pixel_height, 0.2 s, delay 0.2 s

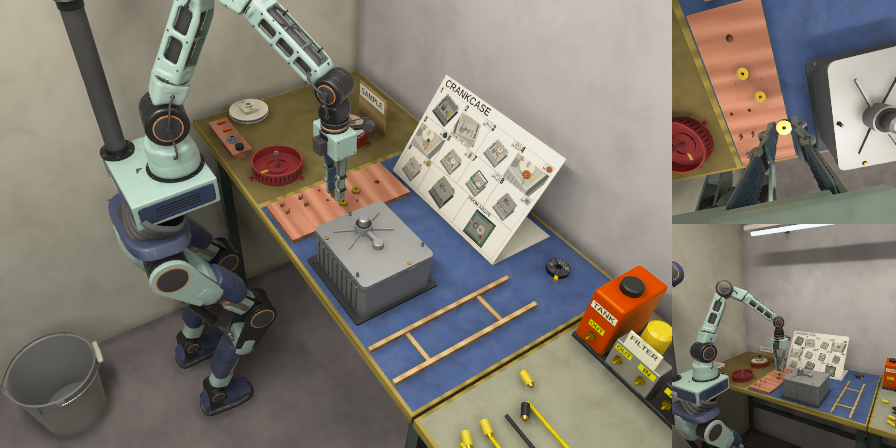R -1 938 1090, 1 100 0, 55 -1 -83, 24. Base. Camera 1061, 0 70 72, 100 0 0

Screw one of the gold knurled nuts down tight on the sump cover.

R340185156500465501490 B500500500
